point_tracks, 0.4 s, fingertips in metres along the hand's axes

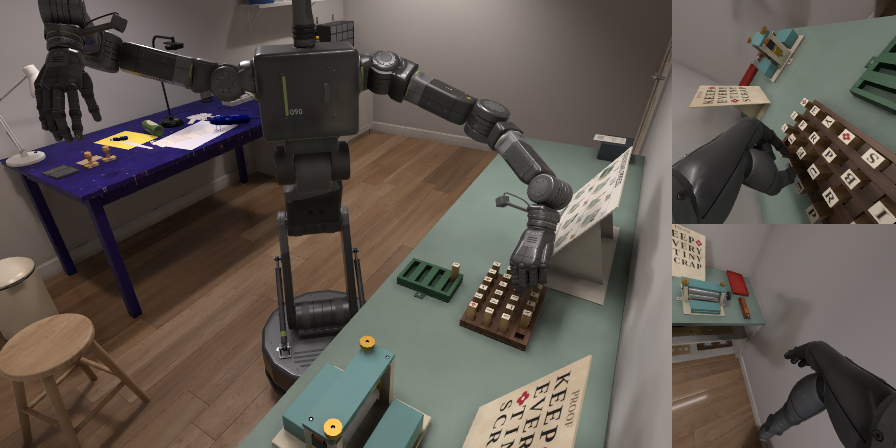R -490 -195 816, 3 85 52, 13 51 -85, 96, tips 15 -12 123, 21 106 124, 4 106 125, -13 107 122, -28 104 102. L 430 145 946, 19 90 38, 69 -40 60, 9, tips 15 -30 124, 15 -65 126, 6 -44 74, -10 -40 66, -21 -39 59. Base. Camera 722, -3 -85 -52
0: (62.3, 59.1, 0.754)
1: (95.7, 115.3, 0.865)
2: (73.4, 133.4, 0.767)
3 thumb: (0.015, -0.012, 0.123)
4 index: (0.021, 0.106, 0.124)
5 middle: (0.004, 0.106, 0.125)
6 ring: (-0.013, 0.107, 0.122)
7 little: (-0.028, 0.104, 0.102)
10: (522.8, 240.0, 0.900)
11: (526.6, 283.8, 0.955)
12: (521.2, 290.1, 0.937)
13 thumb: (0.015, -0.030, 0.124)
14 index: (0.015, -0.065, 0.126)
15 middle: (0.006, -0.044, 0.074)
16 ring: (-0.010, -0.040, 0.066)
17 little: (-0.021, -0.039, 0.059)
base: (0.000, 0.000, 0.000)

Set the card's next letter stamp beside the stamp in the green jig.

0: (62.0, 59.4, 0.753)
1: (95.5, 115.6, 0.865)
2: (73.1, 133.8, 0.766)
10: (527.9, 247.2, 0.889)
11: (533.2, 290.2, 0.944)
12: (530.0, 297.6, 0.924)
13 thumb: (0.015, -0.031, 0.124)
14 index: (0.015, -0.065, 0.125)
16 ring: (-0.010, -0.040, 0.065)
